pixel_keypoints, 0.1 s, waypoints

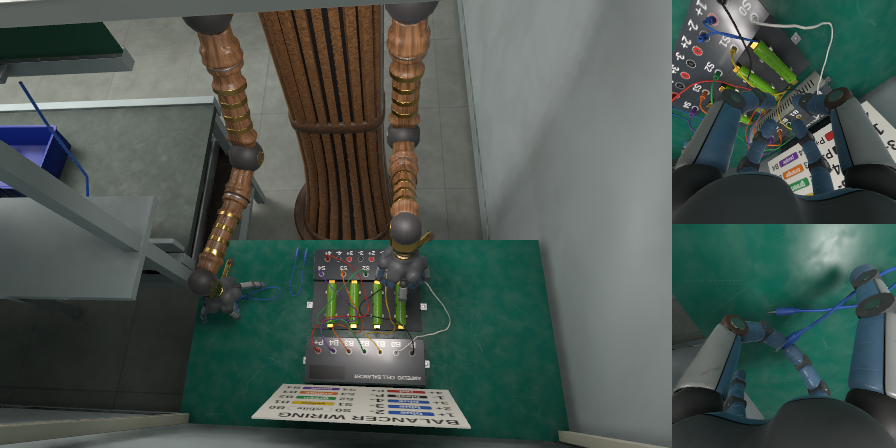R -365 281 1476, 10 39 92, 51 77 -38, 5, tips 0 -11 161, 117 0 177, 0 13 161, -118 0 176. L 195 181 1240, 9 60 79, 99 0 -10, 39, tips 0 29 178, 30 0 179, 0 -29 179, -29 0 179. Base. Camera 1466, -10 -39 -92

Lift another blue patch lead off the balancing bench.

R387604491397613490399618493t500510492i500500500m500483487r500500500 L565557500575589500552588500t500502500i502500500m500498500r498500500 B500500500
